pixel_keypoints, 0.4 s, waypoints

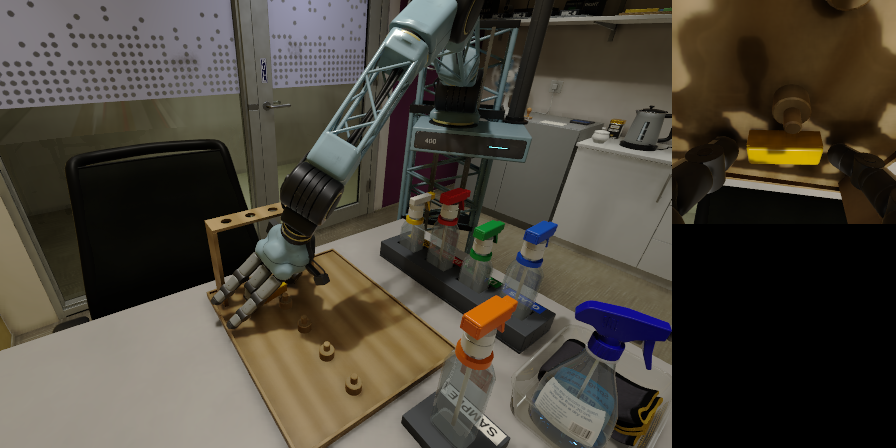R -137 137 752, -35 68 65, -66 31 -68, 78, tips 0 -52 176, 30 123 159, 0 49 178, -30 119 162. Base. Camera 508, 2 -88 -47

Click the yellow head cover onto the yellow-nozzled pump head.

R451541500450581489424602511t500514500i500502498m500486500r500506494 B500500500
